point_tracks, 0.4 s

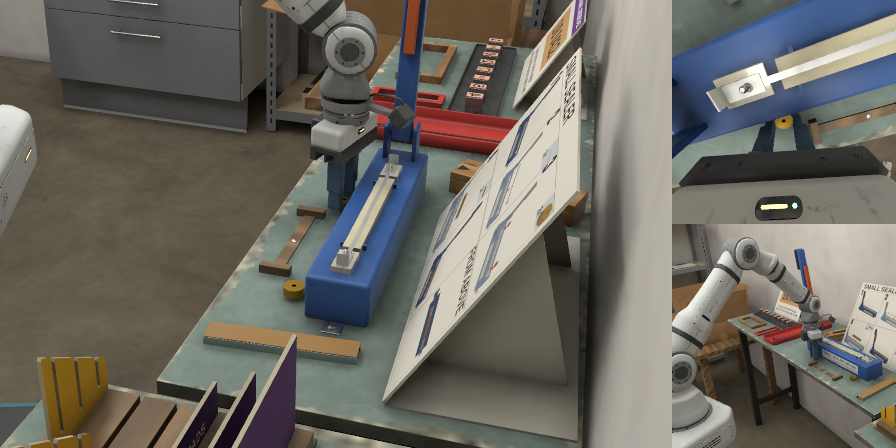R 8 -39 1284, -5 88 48, -48 40 -78, 25. Base. Camera 592, 4 -88 -47
0: (344.8, 116.4, 1.227)
1: (347.8, 189.4, 1.302)
2: (332.9, 201.3, 1.267)
base: (0.000, 0.000, 0.000)

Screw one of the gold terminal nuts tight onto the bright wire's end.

0: (345.9, 95.7, 1.213)
1: (347.4, 171.8, 1.284)
2: (335.5, 181.1, 1.256)
